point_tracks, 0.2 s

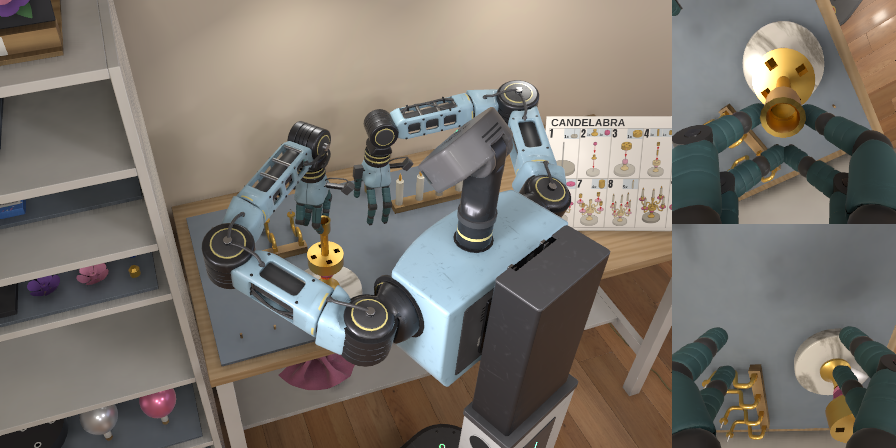R 84 -46 1677, -7 75 66, 28 65 -71, 88, tips 19 -52 131, 19 52 132, -19 51 131, -19 -52 132. L -48 -4 1527, 3 74 68, -26 66 -71, 23, tips 18 19 129, 19 -20 130, -19 -5 126, -19 5 125. Base. Camera 1285, -3 -73 -68
0: (375.0, 164.2, 1.598)
1: (362.9, 190.4, 1.716)
2: (376.9, 218.3, 1.639)
3: (0.019, -0.052, 0.131)
4: (0.019, 0.052, 0.132)
5: (-0.019, 0.051, 0.131)
6: (-0.019, -0.052, 0.132)
10: (310.8, 178.9, 1.446)
11: (310.8, 227.5, 1.512)
12: (316.2, 214.8, 1.542)
13: (0.018, 0.019, 0.129)
14: (0.019, -0.020, 0.130)
15: (-0.019, -0.005, 0.126)
16: (-0.019, 0.005, 0.125)
base: (0.000, 0.000, 0.000)

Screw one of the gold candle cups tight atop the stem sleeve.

0: (375.3, 164.2, 1.598)
1: (363.1, 190.3, 1.716)
2: (377.2, 218.3, 1.638)
4: (0.019, 0.053, 0.131)
5: (-0.019, 0.052, 0.131)
10: (311.7, 178.0, 1.447)
11: (311.9, 224.2, 1.519)
12: (316.7, 216.3, 1.538)
13: (0.019, -0.006, 0.118)
14: (0.019, 0.018, 0.108)
15: (-0.019, 0.016, 0.112)
16: (-0.019, -0.016, 0.112)
